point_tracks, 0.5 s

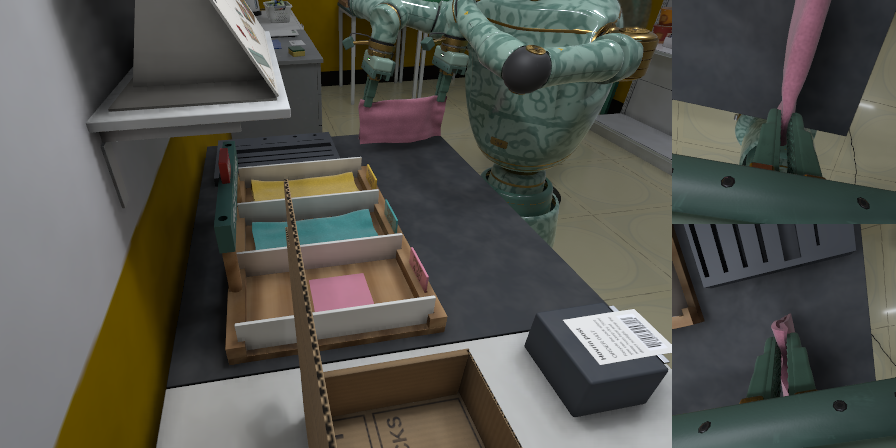R 85 -331 1133, -21 83 52, -19 -55 81, 8. L 287 -352 1157, -13 84 53, -19 -55 81, 8. Base. Camera 522, -1 -82 -57
0: (378.2, 54.5, 1.071)
1: (367.7, 102.2, 1.122)
2: (365.1, 98.9, 1.144)
10: (451.3, 49.6, 1.093)
11: (437.1, 93.9, 1.169)
12: (441.0, 97.0, 1.146)
base: (0.000, 0.000, 0.000)

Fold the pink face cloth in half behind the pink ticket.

0: (379.0, 39.6, 1.046)
1: (362.5, 87.5, 1.093)
2: (360.3, 84.8, 1.113)
10: (451.3, 34.1, 1.068)
11: (433.2, 80.0, 1.140)
12: (436.6, 82.5, 1.120)
